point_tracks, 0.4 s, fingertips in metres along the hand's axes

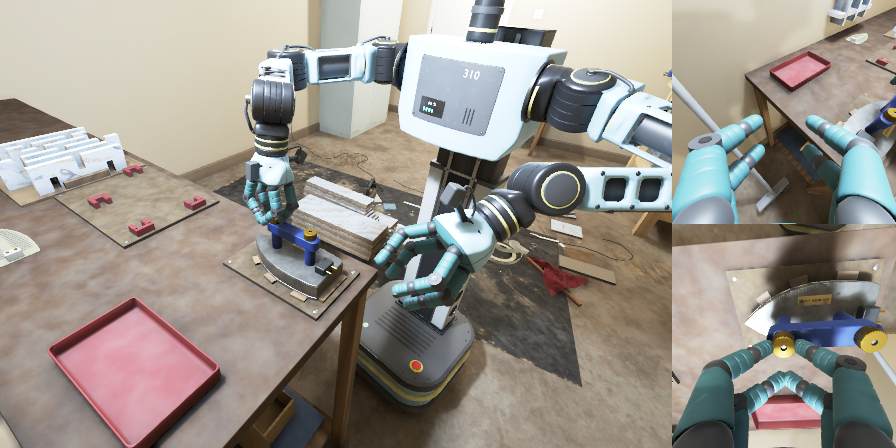R -134 -14 657, -13 87 48, 79 38 -48, 18, tips 18 -17 130, 19 17 130, -19 6 126, -19 -4 126. L 85 76 449, -82 55 13, -26 -56 79, 44, tips 19 30 131, 19 -30 131, -19 -30 131, -19 30 131. Base. Camera 491, 5 -82 -57
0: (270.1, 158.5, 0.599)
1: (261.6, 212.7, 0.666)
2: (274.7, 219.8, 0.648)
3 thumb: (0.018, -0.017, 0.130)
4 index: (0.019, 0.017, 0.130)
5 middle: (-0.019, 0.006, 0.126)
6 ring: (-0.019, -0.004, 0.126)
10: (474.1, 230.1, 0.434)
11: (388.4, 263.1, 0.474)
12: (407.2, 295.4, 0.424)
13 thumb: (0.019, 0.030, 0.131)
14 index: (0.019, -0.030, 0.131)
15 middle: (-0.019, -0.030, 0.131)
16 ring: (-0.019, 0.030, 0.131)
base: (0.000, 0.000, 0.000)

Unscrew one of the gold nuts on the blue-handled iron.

0: (271.2, 157.8, 0.599)
1: (271.0, 217.6, 0.651)
2: (282.1, 215.4, 0.659)
3 thumb: (0.018, 0.014, 0.112)
4 index: (0.019, -0.028, 0.096)
5 middle: (-0.019, -0.025, 0.101)
6 ring: (-0.019, 0.026, 0.101)
10: (473.7, 229.7, 0.435)
11: (388.1, 262.8, 0.475)
12: (407.0, 295.1, 0.425)
16 ring: (-0.019, 0.031, 0.131)
